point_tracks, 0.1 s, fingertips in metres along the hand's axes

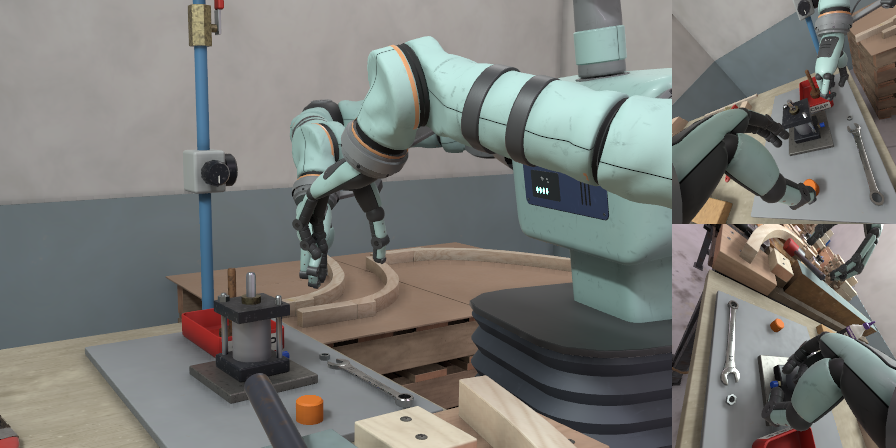R -25 84 993, 0 99 16, -17 15 -97, 11, tips 14 23 90, 15 56 91, 5 36 62. L 13 27 788, 13 92 37, 86 8 -51, 60, tips 12 -3 104, 20 -76 105, 5 -75 105. Base. Camera 346, 0 -99 -15
0: (316.1, 196.2, 0.974)
1: (318.7, 283.1, 1.008)
2: (314.0, 288.7, 0.978)
3 thumb: (0.014, 0.023, 0.090)
4 index: (0.015, 0.056, 0.091)
5 middle: (0.005, 0.036, 0.062)
10: (331.5, 139.0, 0.744)
11: (380.5, 252.0, 0.768)
12: (314.9, 244.9, 0.808)
13 thumb: (0.012, -0.003, 0.104)
14 index: (0.020, -0.076, 0.105)
15 middle: (0.005, -0.075, 0.105)
base: (0.000, 0.000, 0.000)

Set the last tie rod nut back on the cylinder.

0: (320.4, 230.3, 0.983)
1: (323.8, 314.9, 1.018)
2: (318.6, 322.0, 0.986)
3 thumb: (0.014, 0.021, 0.090)
4 index: (0.015, 0.058, 0.091)
10: (331.3, 139.0, 0.744)
11: (380.3, 252.0, 0.768)
12: (314.6, 244.9, 0.808)
15 middle: (0.005, -0.076, 0.105)
